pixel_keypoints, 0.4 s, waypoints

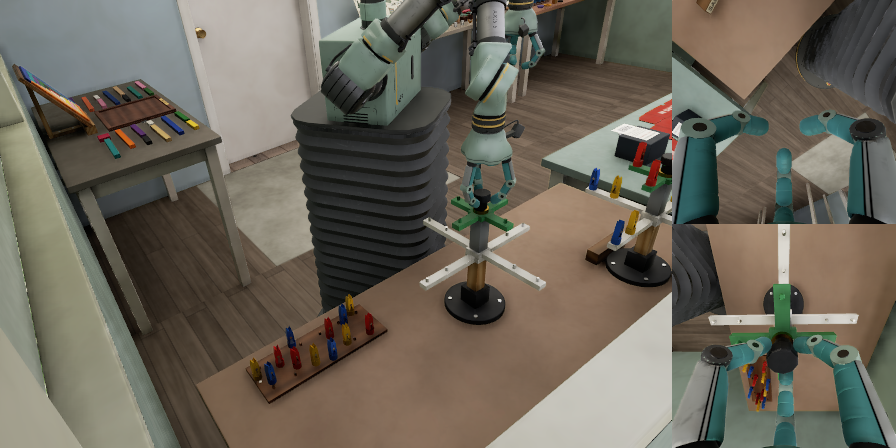R 301 -57 992, 10 83 55, 8 55 -83, 31, tips 0 -25 146, 20 10 146, -19 14 147. L 477 -418 1295, 10 83 55, -94 27 -23, 38, tips 0 27 132, 23 -13 132, -23 -13 132. Base. Camera 829, -10 -83 -55

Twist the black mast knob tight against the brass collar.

R648377499629450499659464499t500489500i511507500m490505500 L681195500668268500684263499t500501500i500500500m500500500 B500500500
